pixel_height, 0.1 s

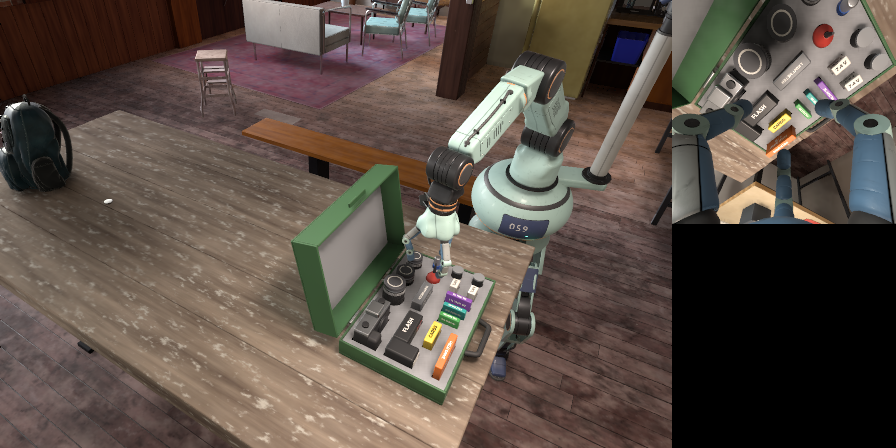R 237 700 788, -1 100 -1, 96 1 -28, 77, tips 0 -47 146, 40 23 146, -40 23 146. Base. Camera 921, 1 60 80, 100 -1 0

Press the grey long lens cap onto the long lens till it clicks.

R433263213500500499501t500500500i500500500m500501500 B500500500
